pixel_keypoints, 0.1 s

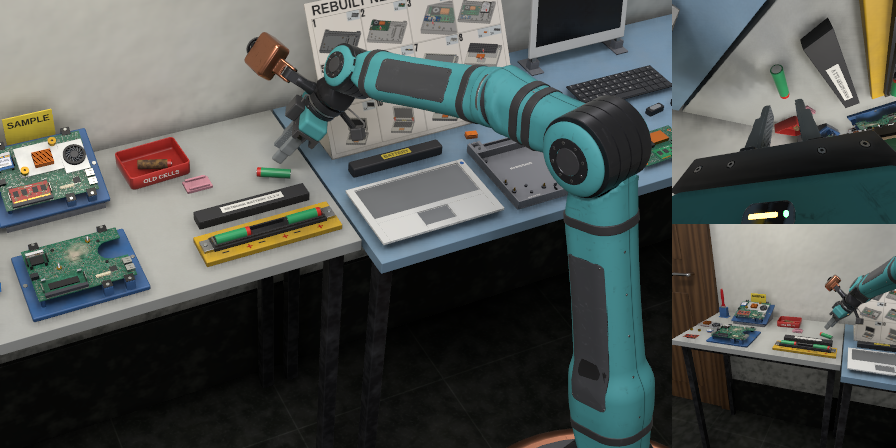R -103 -139 2092, -60 58 55, -5 66 -75, 32. Camera 1351, 4 -75 -66

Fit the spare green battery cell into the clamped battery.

R479329502
